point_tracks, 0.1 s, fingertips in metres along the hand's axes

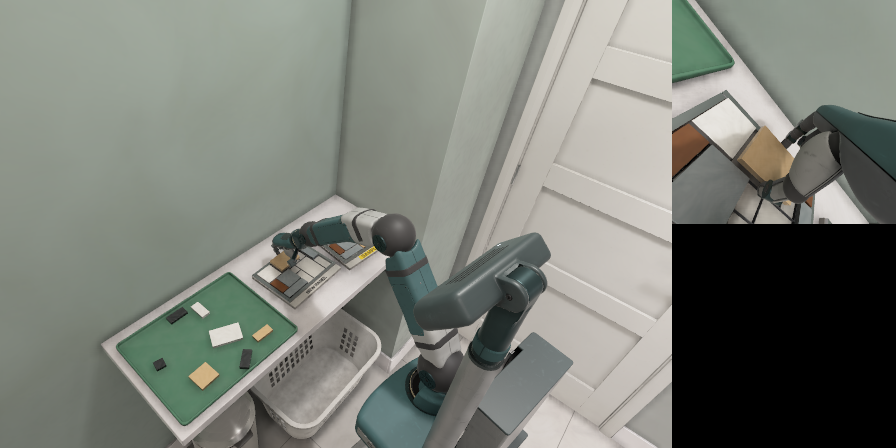R -172 113 1480, -2 63 77, -77 -50 39, 35, tips 15 12 125, 15 80 125, 6 44 66. Base. Camera 1109, 7 -75 -65
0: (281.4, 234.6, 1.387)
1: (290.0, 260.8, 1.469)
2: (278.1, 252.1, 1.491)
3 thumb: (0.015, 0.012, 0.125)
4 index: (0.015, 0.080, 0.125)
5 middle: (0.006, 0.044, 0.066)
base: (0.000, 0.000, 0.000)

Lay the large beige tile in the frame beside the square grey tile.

0: (281.9, 236.2, 1.394)
1: (288.5, 261.2, 1.478)
2: (280.0, 254.8, 1.494)
3 thumb: (0.015, 0.019, 0.124)
4 index: (0.015, 0.075, 0.125)
